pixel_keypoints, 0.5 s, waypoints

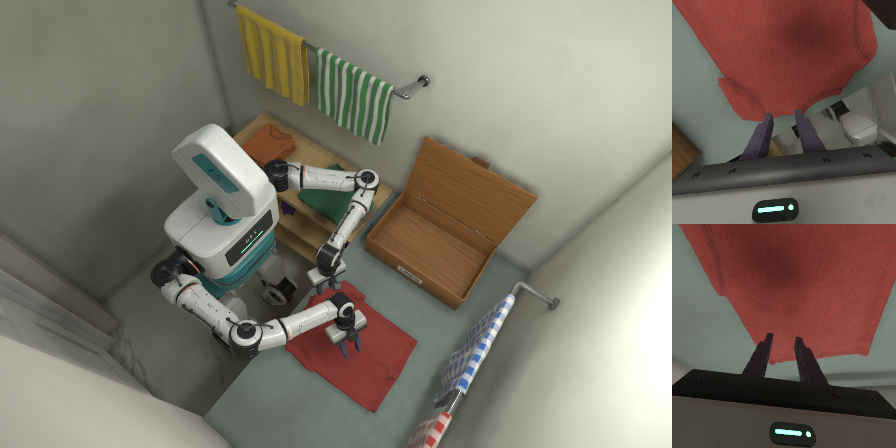R 55 441 1380, 15 76 63, 85 -43 31, 40. L -41 241 1492, -6 54 84, -85 41 -33, 40. Base. Camera 2303, 5 -51 -86

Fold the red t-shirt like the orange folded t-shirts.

R529669494526710488541691496 L490578496481607493496591499 B500500500
